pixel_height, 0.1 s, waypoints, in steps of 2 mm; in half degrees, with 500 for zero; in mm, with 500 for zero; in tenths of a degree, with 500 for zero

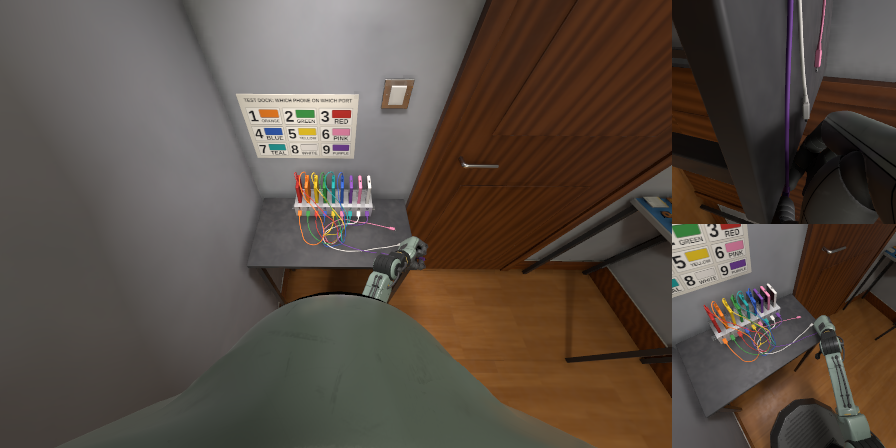R 342 796 393, 81 59 -9, 8 3 100, 0, tips 22 42 129, 24 70 131, 8 53 83, -13 49 74. Base. Camera 1573, 0 82 58, 100 0 0

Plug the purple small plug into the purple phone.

R422258388500501501501t501506498i501494498m500500498r500501498 B500500500
